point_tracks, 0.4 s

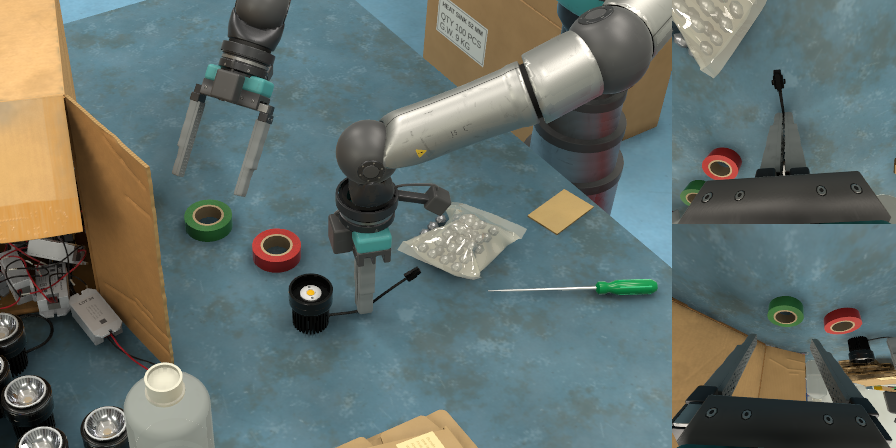R -160 -60 1435, -29 95 6, 91 30 -30, 79. L 34 92 1350, 0 74 68, 22 66 -72, 2. Camera 1000, 2 -74 -67
0: (236.9, 85.8, 1.429)
1: (176.4, 165.0, 1.450)
2: (244.0, 187.0, 1.421)
10: (365.1, 225.7, 1.269)
11: (365.0, 305.4, 1.342)
12: (360.7, 292.5, 1.358)

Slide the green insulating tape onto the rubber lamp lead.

0: (235.8, 108.5, 1.446)
1: (176.0, 186.3, 1.468)
2: (242.8, 208.5, 1.438)
10: (365.1, 225.6, 1.269)
11: (364.9, 304.9, 1.343)
12: (360.9, 292.9, 1.358)
